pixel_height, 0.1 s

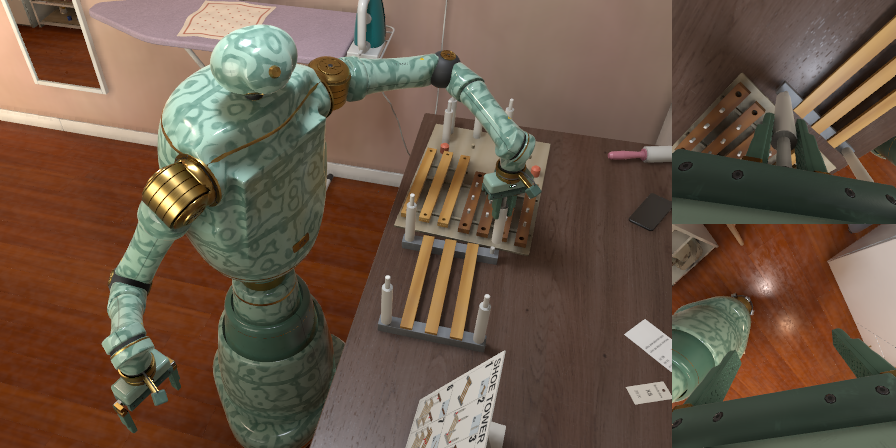R -413 1185 700, 0 100 0, -60 0 -80, 110. L 383 1124 1190, 1 100 0, -96 1 -26, 25. Base. Camera 1305, -2 70 72, 100 3 0

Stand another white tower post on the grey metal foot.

R153404120 L501214181500500500475 B500500500
